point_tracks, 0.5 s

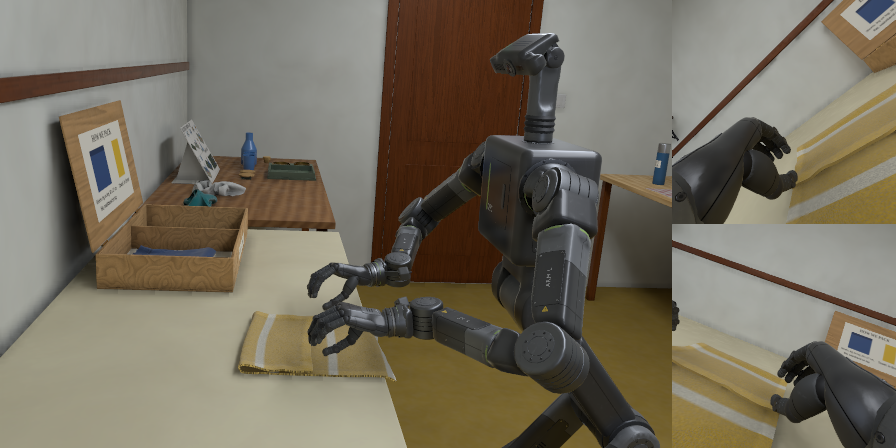R -36 180 1625, -65 71 -27, -67 -70 -23, 26, tips 15 27 124, 21 68 125, 4 68 125, -13 68 122, -28 70 109. L -30 243 1382, -74 67 8, 67 71 23, 26, tips 15 -26 124, 21 -67 125, 4 -68 125, -13 -68 122, -28 -70 109. Base. Camera 1447, 5 -97 -24
0: (352.3, 261.8, 1.657)
1: (326.6, 304.6, 1.630)
2: (313.6, 291.6, 1.619)
3: (0.015, 0.027, 0.124)
4: (0.021, 0.068, 0.125)
5: (0.004, 0.068, 0.125)
6: (-0.013, 0.068, 0.122)
7: (-0.028, 0.070, 0.109)
10: (363.9, 303.5, 1.372)
11: (327.7, 349.9, 1.387)
12: (312.5, 334.7, 1.376)
13: (0.015, -0.026, 0.124)
14: (0.021, -0.067, 0.125)
15: (0.004, -0.068, 0.125)
16: (-0.013, -0.068, 0.122)
17: (-0.028, -0.070, 0.109)
base: (0.000, 0.000, 0.000)

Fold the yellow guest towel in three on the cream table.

0: (359.0, 255.1, 1.643)
1: (332.8, 298.4, 1.626)
2: (319.4, 285.6, 1.616)
6: (-0.013, 0.067, 0.122)
10: (372.4, 295.0, 1.370)
11: (337.6, 342.7, 1.384)
12: (321.9, 327.8, 1.374)
14: (0.021, -0.068, 0.126)
15: (0.004, -0.067, 0.125)
